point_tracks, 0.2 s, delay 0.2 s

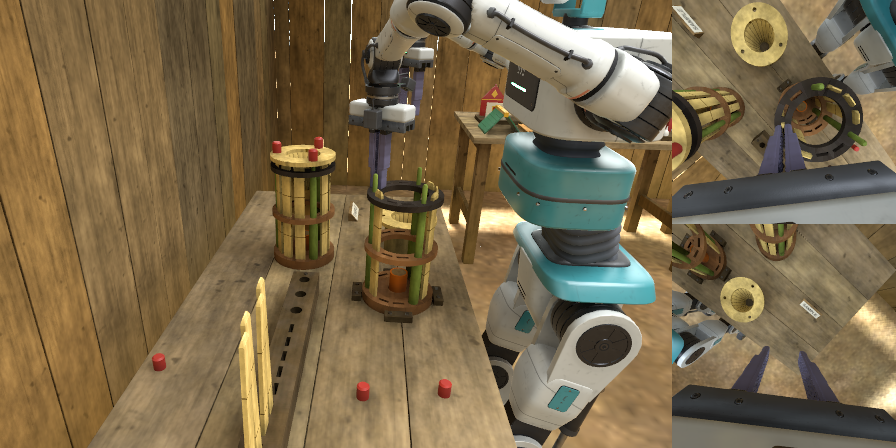R 205 -325 1361, -2 91 41, -44 -38 81, 54. L 90 -90 1029, -1 91 42, 82 25 -52, 5. Base. Camera 608, 2 -91 -41
0: (410.9, 63.7, 1.311)
1: (414.8, 110.5, 1.331)
2: (400.1, 105.7, 1.390)
10: (380.0, 125.0, 0.979)
11: (382.3, 182.0, 1.022)
12: (372.2, 179.6, 1.035)
base: (0.000, 0.000, 0.000)

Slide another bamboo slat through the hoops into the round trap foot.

0: (410.8, 63.7, 1.311)
1: (414.7, 110.6, 1.331)
2: (400.1, 105.8, 1.390)
10: (379.8, 125.5, 0.979)
11: (385.4, 183.1, 1.019)
12: (369.1, 179.3, 1.040)
